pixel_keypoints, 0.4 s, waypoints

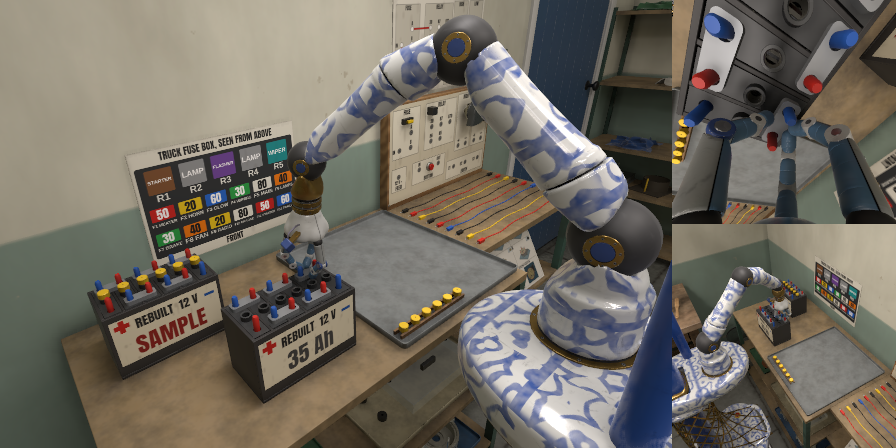R -65 96 918, -4 85 52, -64 -42 64, 16, tips 0 -21 147, 6 11 143, -7 11 143. Base. Camera 666, -4 -89 -45

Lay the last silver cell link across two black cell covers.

R470494500475571498464557503t500497500i503502500m497502500 B500500500
